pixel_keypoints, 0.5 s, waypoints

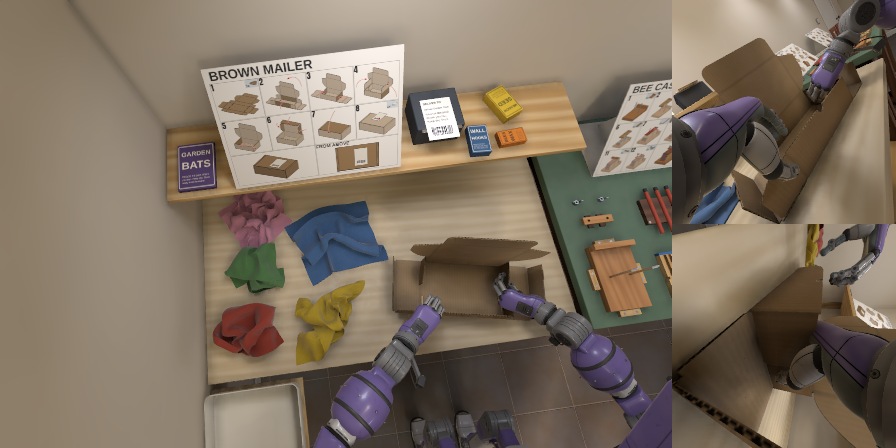R 495 173 1190, 2 -54 84, -100 -2 1, 0, tips 14 39 124, 21 53 125, 4 53 125, -12 52 122. L 254 250 1102, 26 -2 96, -60 78 18, 50, tips 15 -14 124, 21 -79 125, 4 -80 125, -12 -80 122. Base. Camera 1216, -1 -32 -95

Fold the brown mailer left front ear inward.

R679629507668587507661587507t505512496i499492497m500497499r500496498 L578653503576646502592624499t500500500i500500500r500500500
